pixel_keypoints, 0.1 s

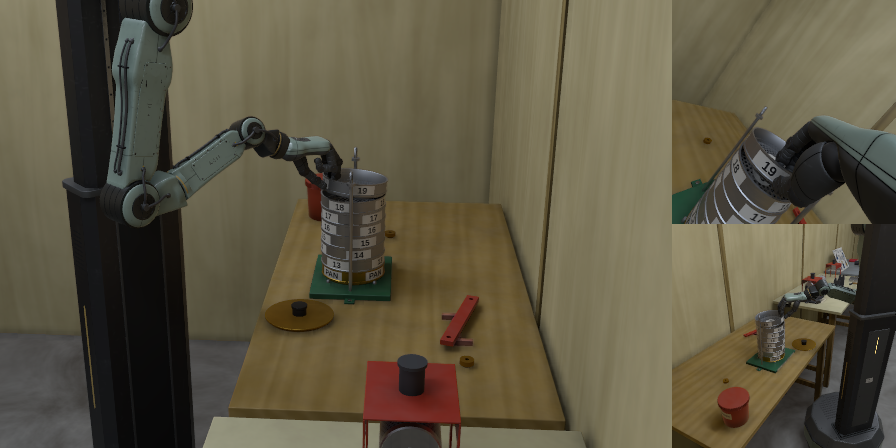R -24 -108 2291, 40 77 50, 80 -56 21, 3, tips 19 43 148, 31 65 150, 9 66 149, -13 52 67. Base. Camera 985, 0 -94 -35

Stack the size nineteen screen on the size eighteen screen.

R467383500486442501491436500t502517494i498492497m499493497r500500500 B500500500
